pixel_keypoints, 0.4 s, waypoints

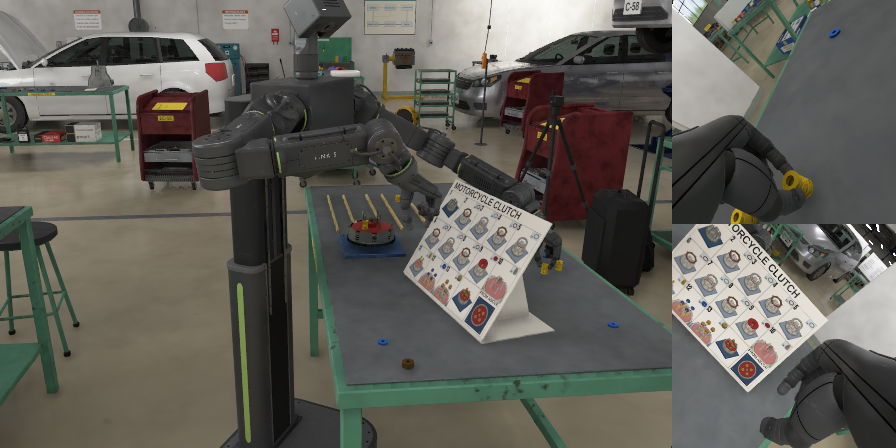R 165 -1 1183, 0 95 31, 90 -14 41, 15, tips 13 20 104, 13 58 105, 5 36 62, -8 34 55, -18 33 50. L 581 112 1640, 0 95 31, -83 -17 54, 7, tips 13 -24 104, 13 -51 106, 6 -36 62, -8 -33 55, -18 -33 50. Base. Camera 1504, 0 -95 -31

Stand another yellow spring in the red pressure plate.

R584410500573500499589496501t500500500i500500500r500500500l500500500 L715450483707512482714514485t501486496i502512496m500500496r500500497l501500497 B500500500
